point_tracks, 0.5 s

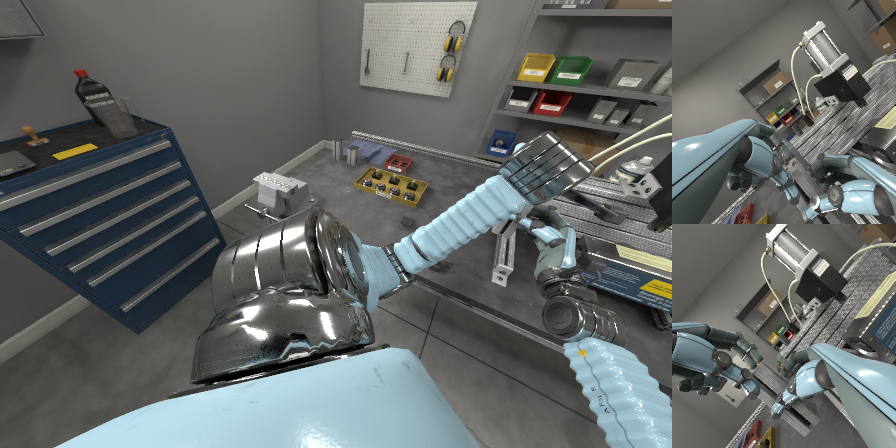R 408 -23 521, -55 -57 61, 83 -37 41, 34, tips 16 66 127, 25 116 127, 6 116 128, -12 117 123, -28 114 106. L 406 -72 481, 19 55 81, -64 70 -33, 52, tips 16 -54 128, 26 -123 128, 7 -123 127, -10 -64 68, -21 -61 60. Camera 1380, 0 -73 -68
0: (579.5, 245.9, 0.448)
1: (509.4, 217.0, 0.511)
2: (521.7, 208.5, 0.532)
3: (0.016, 0.066, 0.127)
4: (0.025, 0.116, 0.127)
5: (0.006, 0.116, 0.128)
6: (-0.012, 0.117, 0.123)
7: (-0.028, 0.114, 0.106)
10: (565.0, 140.1, 0.384)
11: (523.2, 200.2, 0.470)
12: (535.7, 177.5, 0.493)
13: (0.016, -0.054, 0.128)
14: (0.026, -0.123, 0.128)
15: (0.007, -0.123, 0.127)
16: (-0.010, -0.064, 0.068)
17: (-0.021, -0.061, 0.060)

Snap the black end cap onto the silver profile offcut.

0: (579.4, 245.7, 0.448)
1: (511.1, 215.5, 0.513)
2: (520.0, 209.4, 0.529)
3: (0.018, 0.091, 0.120)
4: (0.023, 0.095, 0.123)
5: (0.006, 0.103, 0.125)
6: (-0.012, 0.112, 0.122)
7: (-0.028, 0.113, 0.106)
10: (523.4, 103.1, 0.407)
11: (489.8, 169.2, 0.484)
12: (499.9, 151.1, 0.515)
13: (0.016, -0.054, 0.127)
16: (-0.009, -0.064, 0.071)
17: (-0.020, -0.061, 0.062)
